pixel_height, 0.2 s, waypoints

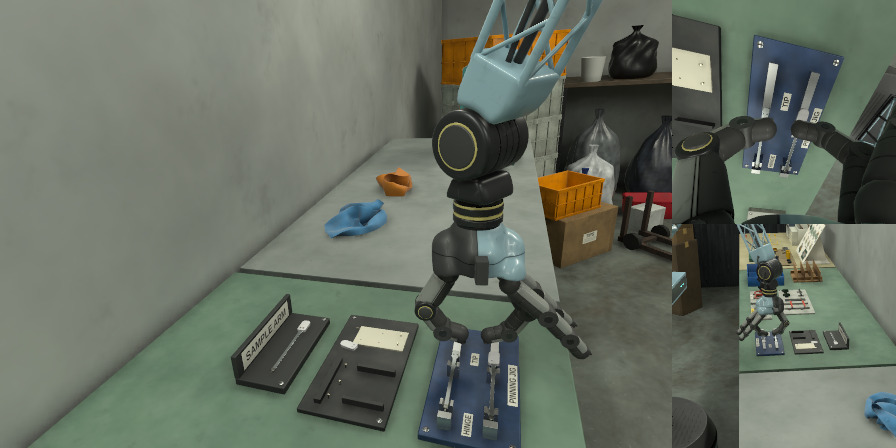R 163 386 517, 1 100 0, 98 -1 -19, 15, tips 0 -21 158, 30 125 157, 0 18 160, -30 125 157. Camera 440, -3 36 93, 100 8 0

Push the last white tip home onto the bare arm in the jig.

R439332056500468498501t500501500i500500500m500499500r500500501
